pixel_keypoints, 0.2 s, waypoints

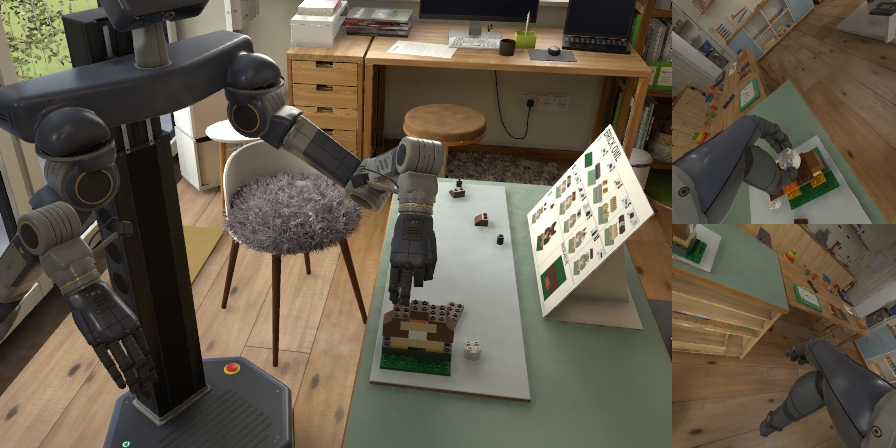R -331 215 1018, 0 86 52, 76 33 -55, 96, tips 15 -12 123, 21 106 124, 4 106 125, -13 107 122, -28 104 102. L 115 118 1138, 1 85 52, 15 -52 84, 25, tips 15 -26 124, 24 -66 125, 6 -66 125, -10 -43 56, -22 -42 51. Base. Camera 1601, 0 -86 -51

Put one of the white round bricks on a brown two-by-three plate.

R277611500270677500313726500 L567516503565594497564609508t500489497i499504499m500507497r500501500l500500500 B500500500
